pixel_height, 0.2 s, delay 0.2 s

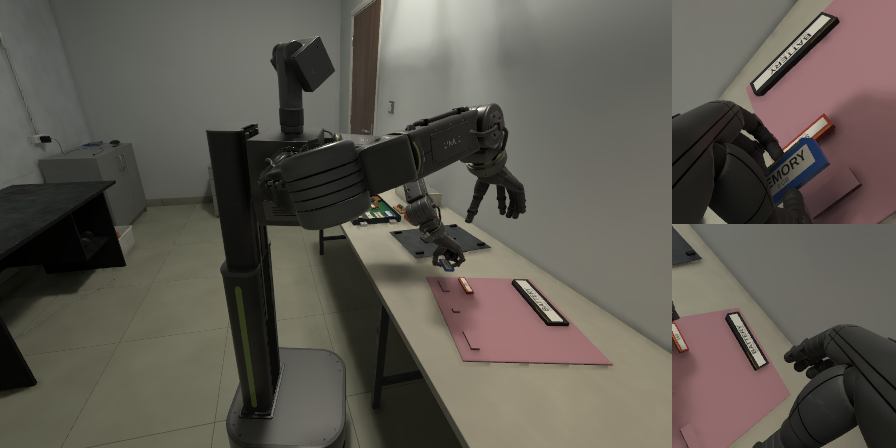R 311 233 573, 0 100 0, 92 0 40, 81, tips 13 -10 103, 18 89 104, 3 90 105, -11 90 102, -24 88 86. L 344 498 798, 0 100 0, -100 0 2, 15, tips 14 -19 90, 14 -58 92, 6 -36 58, -8 -34 52, -18 -34 46. Base. Camera 572, 0 41 91, 100 -1 0

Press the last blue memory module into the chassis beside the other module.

R487214339500500500500t500500500i500500500m500500500r500500500l500500500 L441261075500498500496t500498500i500503499m500500500r500500500l500500500 B500500500
